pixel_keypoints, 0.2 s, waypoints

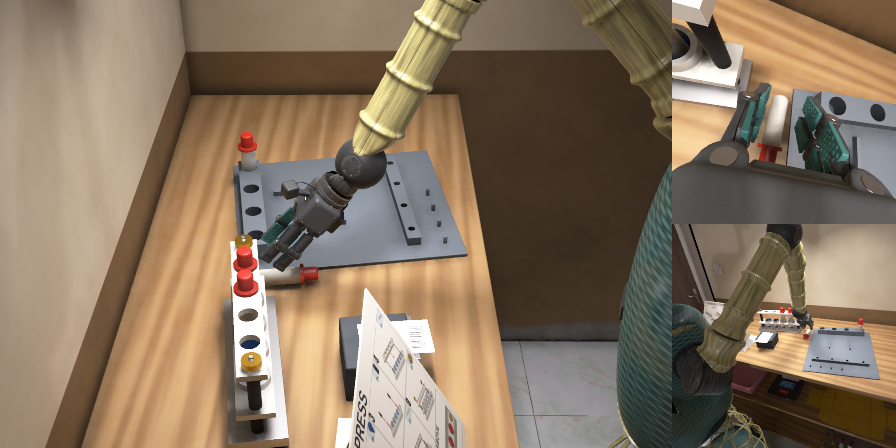R -105 43 1663, -64 63 45, -1 -58 81, 44. Base. Camera 1088, -2 -81 -59

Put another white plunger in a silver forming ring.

R483485507441564508442535505
